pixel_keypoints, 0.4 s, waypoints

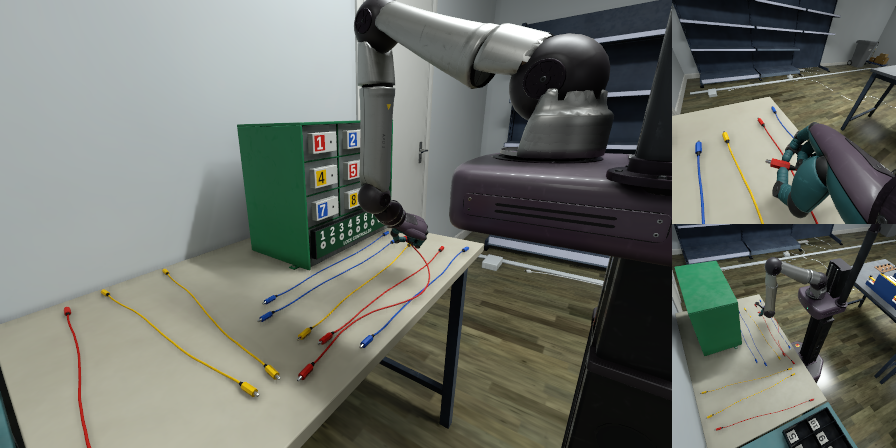R 205 53 916, 2 66 75, 100 -9 5, 2, tips 18 34 106, 18 57 108, 6 45 63, -10 43 57, -22 42 51. Base. Camera 418, -3 -95 -31

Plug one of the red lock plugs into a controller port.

R548493487531539475535537482t500505498i501495497m500500500r500500500l501499501
